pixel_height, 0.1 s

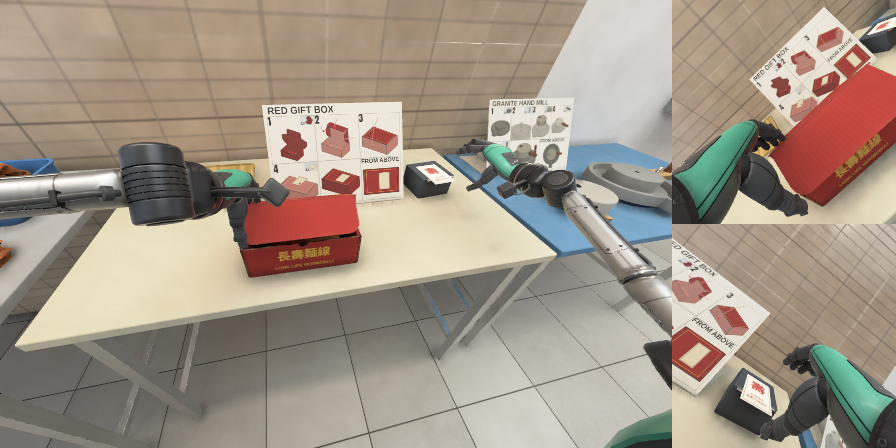R 372 316 606, -23 71 67, -22 -71 67, 89, tips 15 -5 124, 21 99 125, 4 99 125, -12 99 122, -28 99 105. L -151 292 344, -2 97 24, 1 24 -97, 88, tips 15 5 124, 21 -98 125, 4 -99 125, -13 -99 121, -28 -99 105. Base. Head -12 32. Camera 469, 2 66 75, 100 -3 0

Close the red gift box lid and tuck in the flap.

R466168153500500500477t500513500i500488500m500488500r500488500l500492504 L252217175506488501484t500489500i499499500m500512500r500513500l500510504 B500500500
